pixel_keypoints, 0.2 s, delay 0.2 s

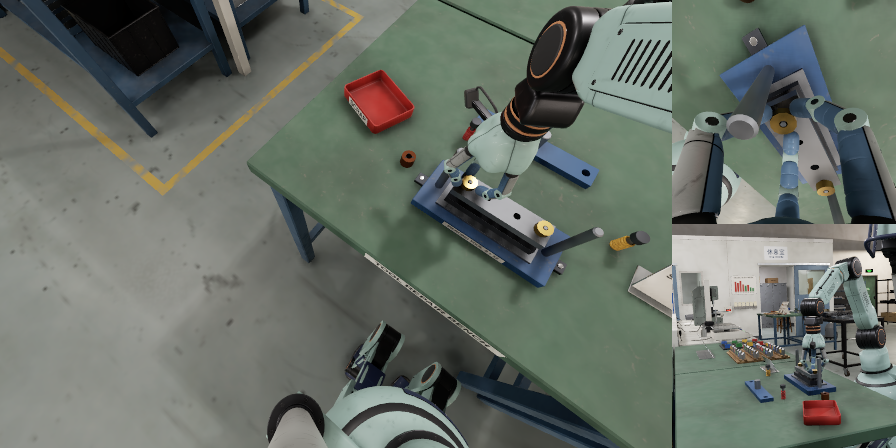R 244 -77 516, -1 36 93, 100 9 -3, 28, tips 0 -22 146, 22 3 144, -14 17 145. Base. Camera 534, 0 -36 -93

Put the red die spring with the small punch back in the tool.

R681356445627425456651425459t500500500i496507501m496493501 B500500500
